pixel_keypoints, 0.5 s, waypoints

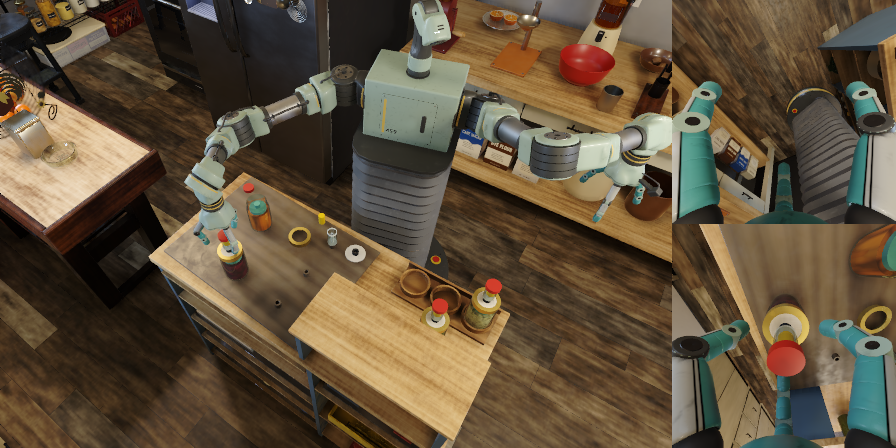R -318 41 1285, 1 62 79, 98 -14 10, 88, tips 0 -52 146, 45 26 147, -45 25 147. L 744 -71 1237, 1 62 79, -58 65 -50, 142, tips 0 82 147, 71 -41 147, -71 -41 147. Base. Camera 1221, -1 -62 -79

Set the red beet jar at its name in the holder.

R386501540374541538414534536t500500500i499500500m500500500 L788414500758488500775434500 B500500500
